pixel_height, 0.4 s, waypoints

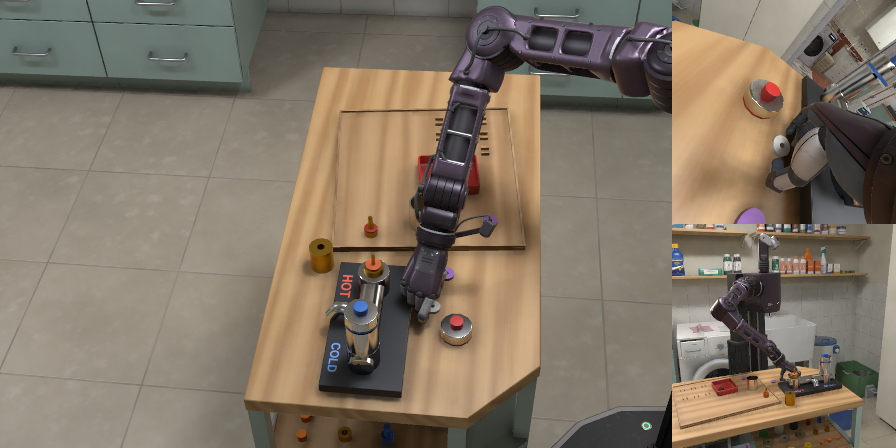R 83 1320 1080, 0 100 0, -41 0 -91, 24, tips 13 14 90, 13 65 92, 5 36 62, -8 34 56, -18 33 50. Base. Camera 1319, -4 72 70, 100 6 0

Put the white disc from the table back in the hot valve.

R430308000500500500494t501504500i501495500m500500500r500500499l500500500 B500500500
